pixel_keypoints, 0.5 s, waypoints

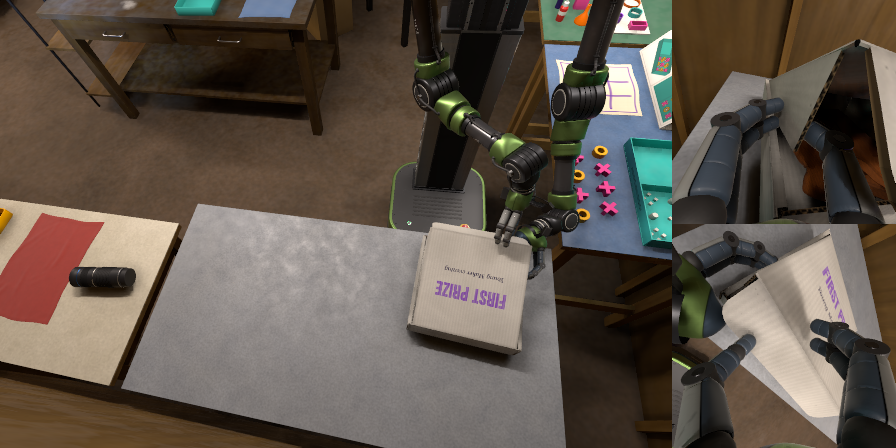R 477 34 1050, -10 90 43, -63 28 -72, 60, tips 0 -40 146, 12 37 147, -12 37 146. L 530 141 1070, -41 83 -39, -91 -39 13, 0, tips 0 6 144, 12 -9 146, -12 -11 146. Base. Camera 1943, -9 -47 -88

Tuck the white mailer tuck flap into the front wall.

R683449496674504493666515499t500502500i500500500m500501500 L692519500680570500687574500t500477486i500513495m500524488 B500500500
